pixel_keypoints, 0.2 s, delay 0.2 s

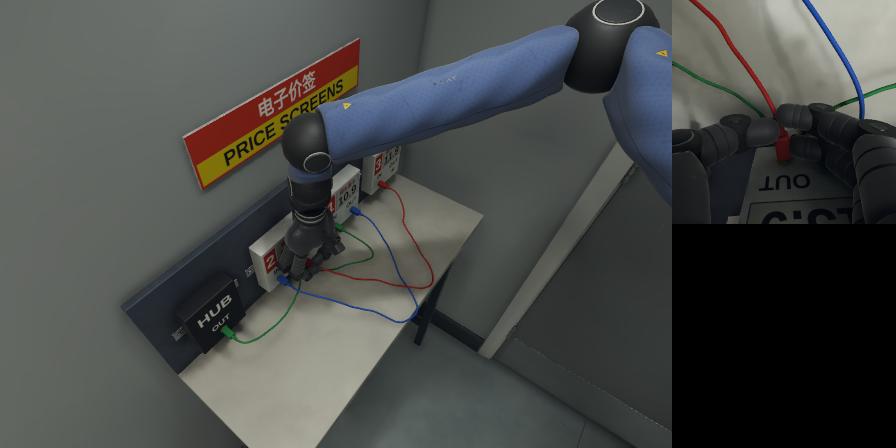R -56 97 862, -4 64 77, -73 51 -46, 1, tips 0 -15 158, 15 2 159, -15 15 160. Camera 1597, 0 -67 -75

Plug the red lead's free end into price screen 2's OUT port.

R471510504473557503469561506t500515492i500490494m500487493
